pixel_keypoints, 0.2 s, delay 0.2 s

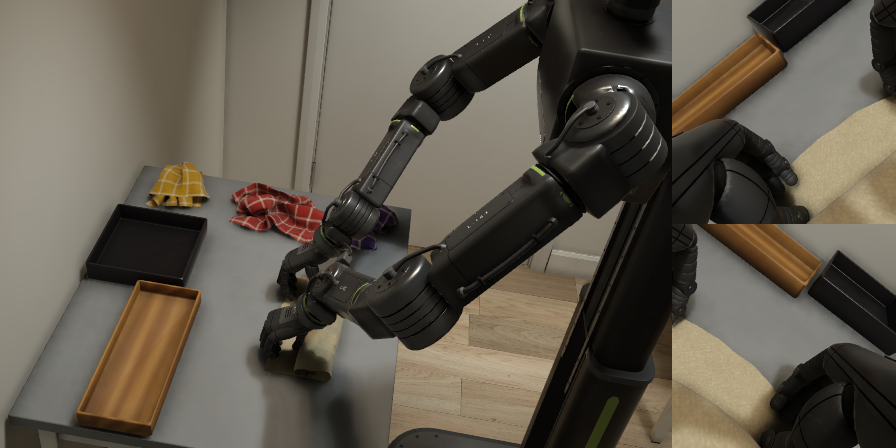R -67 133 1568, -1 85 52, -99 -9 12, 17, tips 12 25 104, 18 54 105, 3 54 105, -10 55 102, -23 56 92. L -86 211 1470, 0 71 71, 99 10 -10, 17, tips 13 -25 105, 18 -54 105, 3 -54 105, -11 -55 102, -23 -56 92. Base. Camera 1111, 11 -77 -63

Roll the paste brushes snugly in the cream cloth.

R466525500477608500453603500t500496500i500504500m500508501r500504500l500504500 L450613500466680500439675500t500504500i500497500m500491501r500497500l501496500 B500500500
